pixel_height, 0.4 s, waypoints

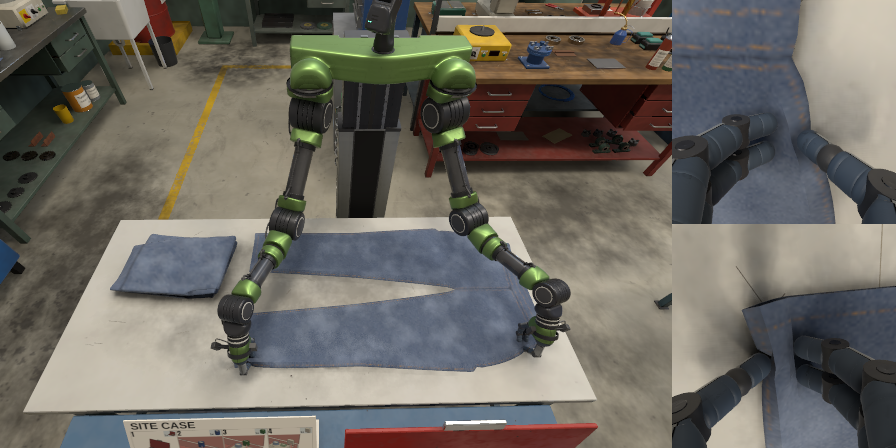R -262 1096 366, 0 100 5, -3 -5 100, 17, tips 0 -18 146, 12 16 146, -12 16 146. L 635 1097 422, 0 100 4, 3 4 -100, 14, tips 0 18 145, 12 -13 146, -12 -13 146. Base. Camera 1114, 1 76 65, 100 -1 0

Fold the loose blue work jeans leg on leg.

R248356014501500500487t500507500i500494500m500494500 L522340014501500500486t500492500i500506500m500506500 B500500500
